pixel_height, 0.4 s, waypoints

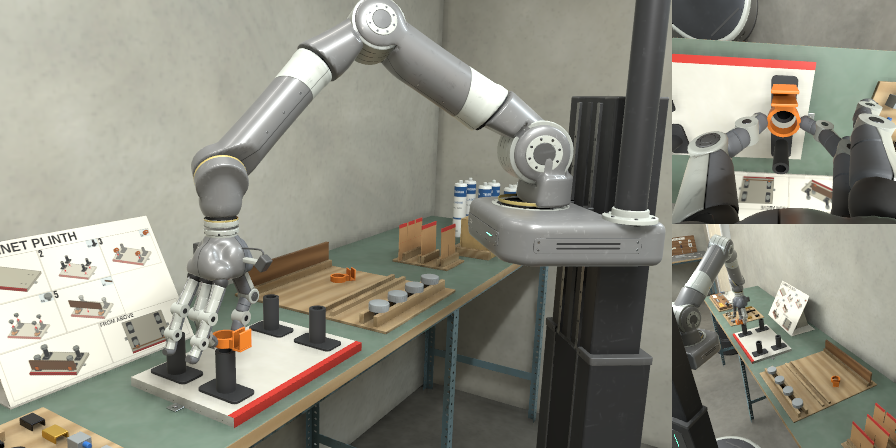R -193 408 1038, 0 100 0, -56 0 -83, 41, tips 0 -34 175, 30 103 173, 0 31 178, -30 98 175. Base. Camera 535, 0 20 98, 100 -1 0

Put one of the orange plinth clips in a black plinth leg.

R224340108498503500485t500513496i500505496m500479493r500500500 B500500500
